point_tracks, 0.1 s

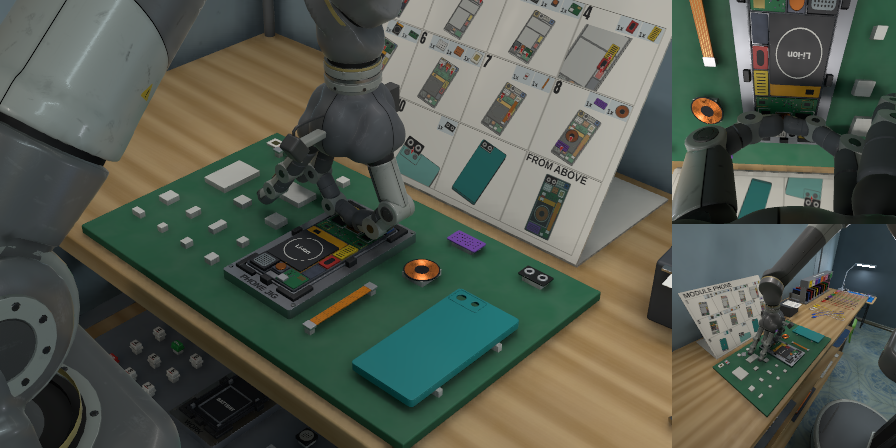R 22 0 1187, 3 83 55, -70 -38 60, 0, tips 0 -12 157, 30 116 165, 0 8 159, -30 118 163. Base. Camera 692, -2 -83 -55
0: (353.0, 128.9, 1.121)
1: (361.0, 226.6, 1.181)
2: (348.3, 219.9, 1.193)
3: (0.000, -0.012, 0.157)
4: (0.030, 0.116, 0.165)
5: (0.000, 0.008, 0.159)
6: (-0.030, 0.118, 0.163)
base: (0.000, 0.000, 0.000)

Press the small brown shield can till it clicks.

0: (353.1, 120.9, 1.117)
1: (361.6, 219.8, 1.177)
2: (347.5, 212.4, 1.190)
3: (0.000, -0.015, 0.158)
4: (0.030, 0.119, 0.161)
5: (0.000, 0.013, 0.160)
6: (-0.030, 0.123, 0.159)
